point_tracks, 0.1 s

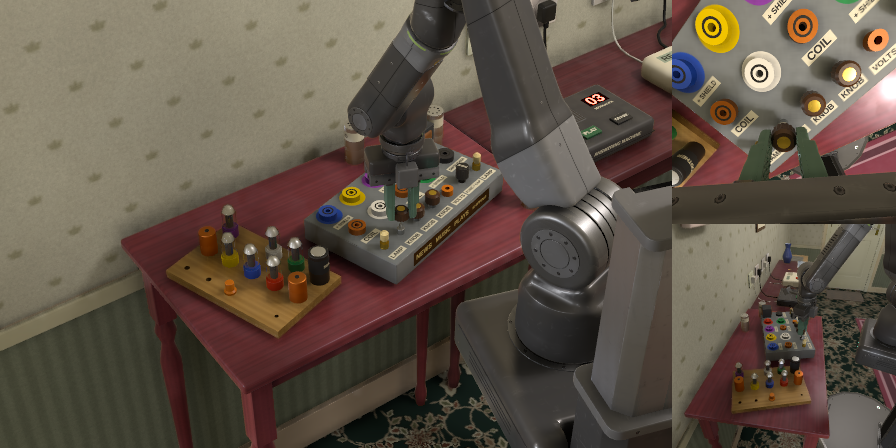R 106 -22 1818, 3 78 63, 98 -14 13, 24. Camera 2025, -3 -78 -63
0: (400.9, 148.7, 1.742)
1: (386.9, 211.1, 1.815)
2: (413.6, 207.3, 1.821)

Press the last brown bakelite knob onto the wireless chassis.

0: (400.0, 152.0, 1.744)
1: (388.3, 214.0, 1.817)
2: (410.1, 211.0, 1.821)
